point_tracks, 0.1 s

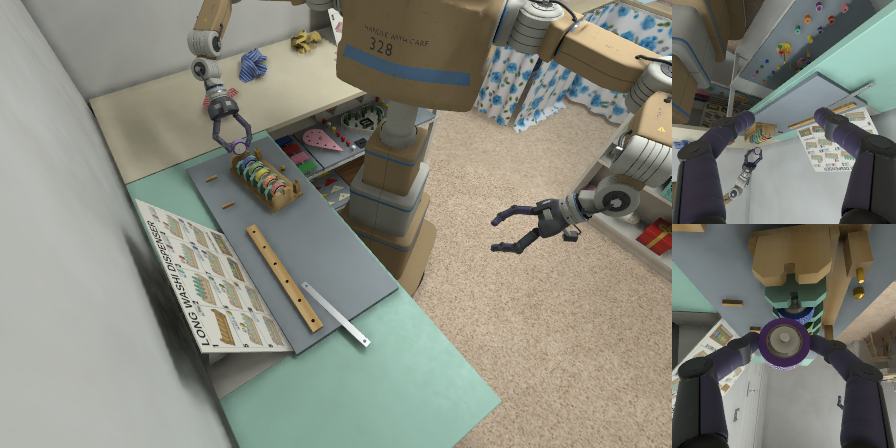R -310 -249 1117, 33 91 24, 85 -40 35, 42, tips 0 -29 146, 0 29 146. L 375 24 823, -62 33 71, -27 76 -59, 57, tips 0 37 146, 0 -36 146. Base. Camera 1675, 0 -61 -80
0: (221.4, 106.8, 1.089)
1: (227.6, 147.6, 1.106)
2: (246.1, 141.3, 1.128)
3: (0.000, -0.029, 0.146)
4: (0.000, 0.029, 0.146)
10: (550.5, 215.5, 0.738)
11: (496.1, 246.4, 0.800)
12: (496.2, 220.6, 0.845)
13: (0.000, 0.037, 0.146)
14: (0.000, -0.036, 0.146)
base: (0.000, 0.000, 0.000)

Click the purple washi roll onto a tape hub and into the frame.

0: (222.3, 108.8, 1.106)
1: (231.2, 148.0, 1.123)
2: (244.2, 143.5, 1.147)
3: (0.000, -0.011, 0.140)
4: (0.000, 0.004, 0.138)
10: (550.7, 215.6, 0.738)
11: (496.2, 246.6, 0.800)
12: (496.3, 220.6, 0.846)
